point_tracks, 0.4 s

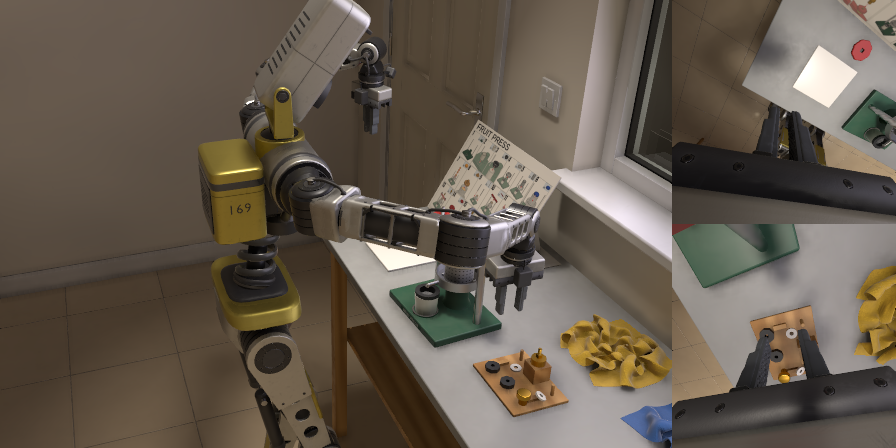R 368 174 1614, 0 87 49, 96 -14 26, 34. L 92 -255 2020, 0 88 48, 61 38 -70, 12. Base. Camera 1074, -1 -88 -48
0: (515.0, 257.1, 1.555)
1: (496.9, 307.1, 1.607)
2: (519.7, 302.8, 1.621)
10: (370.5, 83.6, 1.962)
11: (373.6, 128.9, 2.008)
12: (365.8, 125.4, 2.031)
base: (0.000, 0.000, 0.000)

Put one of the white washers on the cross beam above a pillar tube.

0: (521.9, 299.4, 1.560)
1: (503.7, 347.8, 1.613)
2: (526.8, 343.5, 1.625)
10: (370.5, 83.6, 1.962)
11: (373.6, 129.0, 2.008)
12: (365.7, 125.4, 2.031)
